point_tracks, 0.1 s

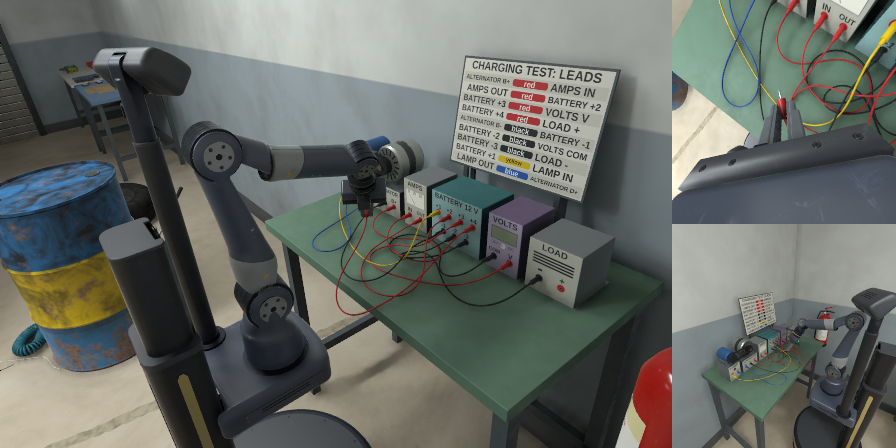R 83 -34 1217, 13 51 85, 99 -4 -12, 11. Base. Camera 723, -10 -87 -48
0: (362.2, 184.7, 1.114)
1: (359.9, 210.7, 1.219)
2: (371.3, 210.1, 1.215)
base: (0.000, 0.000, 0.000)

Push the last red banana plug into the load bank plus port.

0: (378.4, 189.1, 1.085)
1: (379.2, 215.3, 1.188)
2: (386.8, 215.2, 1.184)
